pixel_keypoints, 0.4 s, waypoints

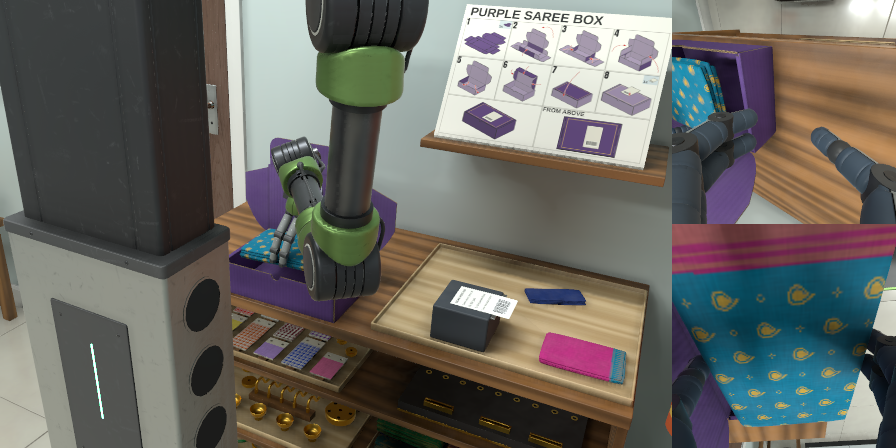R -88 46 1377, -18 86 47, -45 35 -82, 124, tips 0 -71 145, 12 70 146, -12 70 146. L -318 -17 1438, 49 82 28, -74 23 63, 45, tips 0 32 146, 12 -30 147, -12 -31 147. Base. Camera 715, 3 -91 -41

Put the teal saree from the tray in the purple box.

R469497525476549519446585531t500532505i500470505m500471505 L329420500352492499367483502t500500500i500499500m500500500 B500500500
